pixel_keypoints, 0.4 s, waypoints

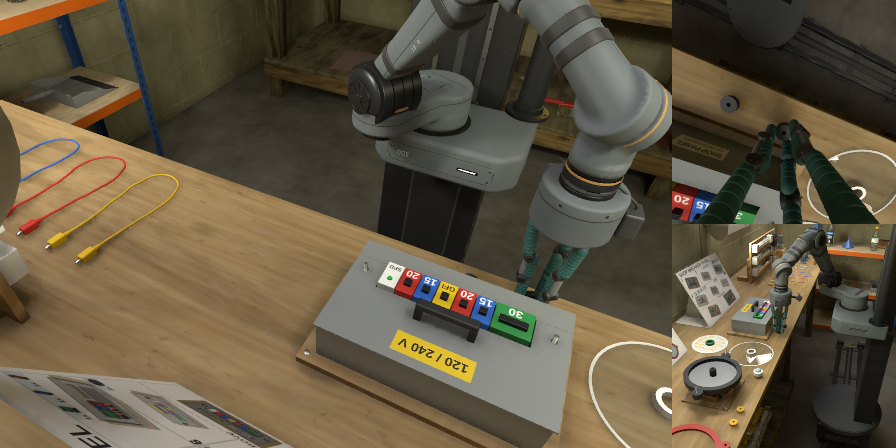R 294 102 687, -3 75 66, 78 -40 49, 24. Camera 1401, 3 -75 -66

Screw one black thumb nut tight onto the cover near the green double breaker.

R752435383713554397722535397
